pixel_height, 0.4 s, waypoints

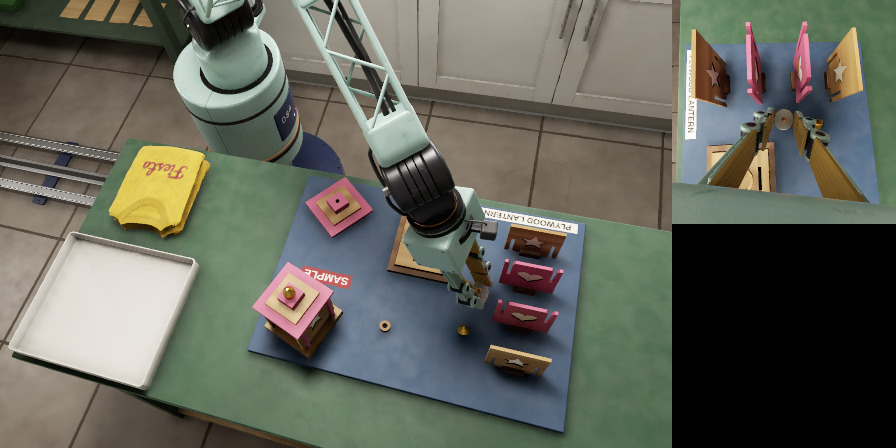R 131 1023 400, 31 94 -16, -45 0 -89, 37. Camera 1103, -11 87 47, 99 13 0

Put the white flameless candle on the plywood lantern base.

R446248104501511501495
